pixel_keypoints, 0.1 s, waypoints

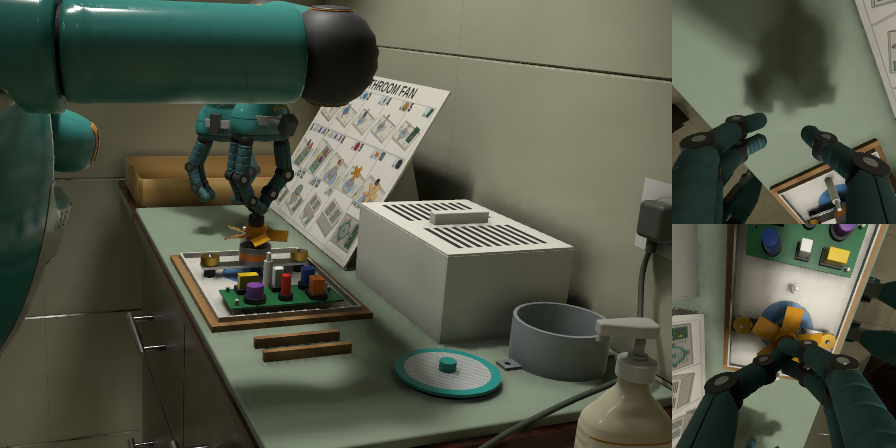R -105 -30 1058, -6 97 25, -82 10 -57, 0, tips 0 -5 144, 12 4 146, -12 4 146. L -185 -50 1258, -6 97 25, 97 11 -21, 33, tips 0 26 146, 12 -25 147, -12 -25 147. Base. Camera 362, 6 -97 -25

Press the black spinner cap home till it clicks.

R425338501429467500417469500t500500500i500500500m500500500 L388343499403456499370450500t500500500i500500500m500500500 B499500500
